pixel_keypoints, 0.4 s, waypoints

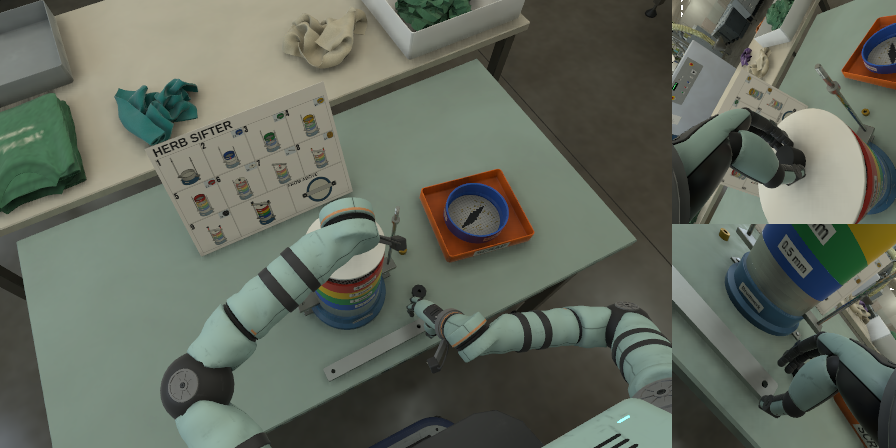R 188 218 1036, 3 46 89, -53 -75 41, 42, tips 13 12 104, 18 66 105, 3 67 105. L 21 24 855, -1 56 83, 9 82 -56, 24, tips 13 -20 105, 18 -56 105, 4 -58 105. Base. Camera 1062, -3 -46 -89

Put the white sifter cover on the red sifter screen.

R591621500593665499574626501t500499500i500500500m500500500 L514464518512531523510512511t501481494i500509497m500510497 B500500500
